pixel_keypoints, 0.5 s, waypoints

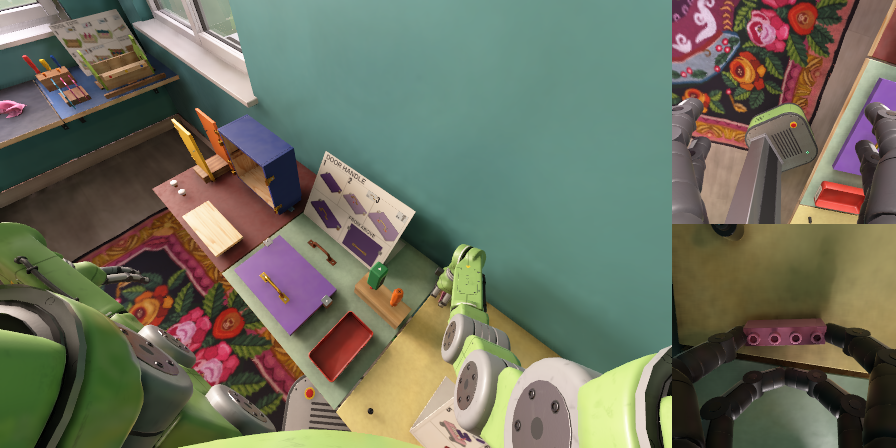R 379 245 967, 0 57 82, -54 69 -48, 56, tips 18 -35 146, 18 38 146, -18 5 138, -18 -5 138. L -531 185 633, 0 57 82, 51 -71 49, 126, tips 18 74 147, 18 -74 147, -18 -74 147, -18 74 147. Base. Camera 955, 0 -57 -82

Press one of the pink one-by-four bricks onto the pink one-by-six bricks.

R619576464610586464604608471t500541484i500444473m500476486r500524486 L237585500 B500500500
